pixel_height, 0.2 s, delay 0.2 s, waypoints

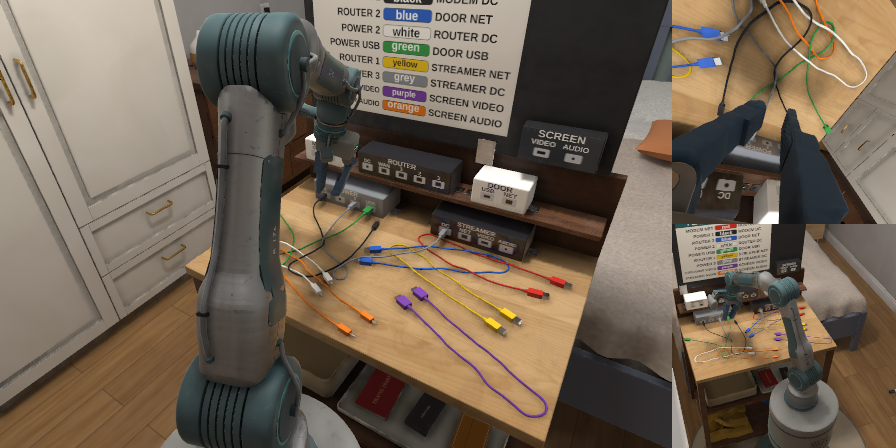R -53 498 893, -17 98 13, -91 -21 35, 24. Base. Camera 645, -3 56 83, 100 5 0

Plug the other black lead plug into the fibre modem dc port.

R297187110502455504500 B500500500
